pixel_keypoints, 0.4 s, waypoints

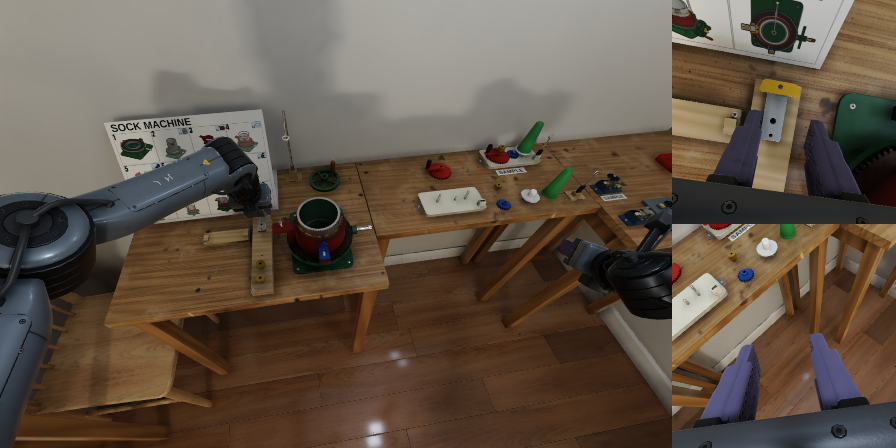R 486 55 568, 35 -12 93, 88 37 -29, 45. L -215 -39 803, -4 26 96, 99 -13 8, 39. Base. Camera 715, 0 -60 -80

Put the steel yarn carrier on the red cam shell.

R775564500 L412457542432479535411483534 B500500500
